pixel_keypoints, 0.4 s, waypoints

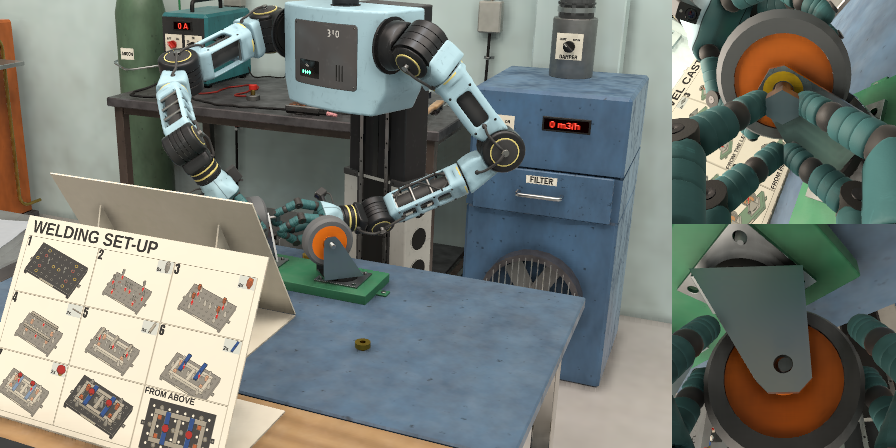R -187 0 1825, 52 72 47, -37 -31 88, 74, tips 18 -45 131, 19 45 131, -19 54 130, -19 -54 130. L -117 1 1837, -94 8 -34, -20 66 72, 12, tips 19 13 130, 19 -15 131, -19 -5 130, -19 5 130. Base. Camera 1495, 1 -95 -33

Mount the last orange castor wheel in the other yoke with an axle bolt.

R378436500418509498405487501t500499500i500500500m500450493r500550493 L493493498439504496440494501t500486494i501525487m500519488r500481488 B500500500
